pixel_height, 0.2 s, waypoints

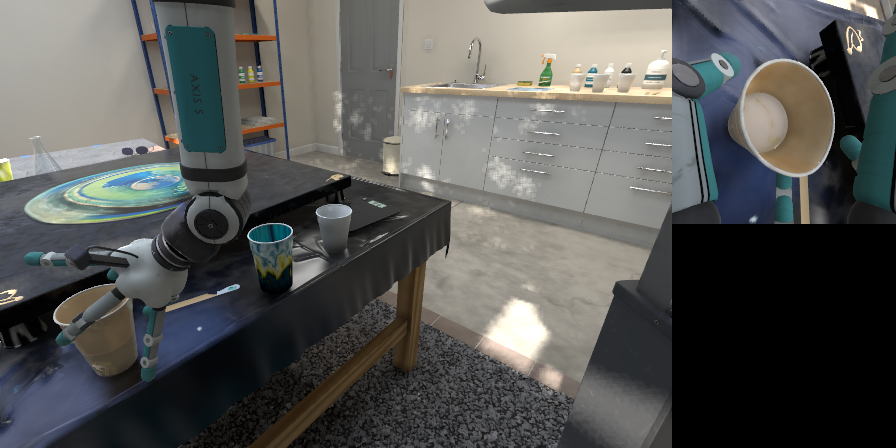R -350 329 419, -78 62 2, 14 14 98, 119, tips 0 -68 147, 110 -35 132, 40 54 147, -40 54 147, -110 -35 132. Camera 433, -1 43 90, 100 3 0

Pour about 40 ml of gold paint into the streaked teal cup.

R103312096500500500485t500505500i502499498m497495500r504495500l498499498
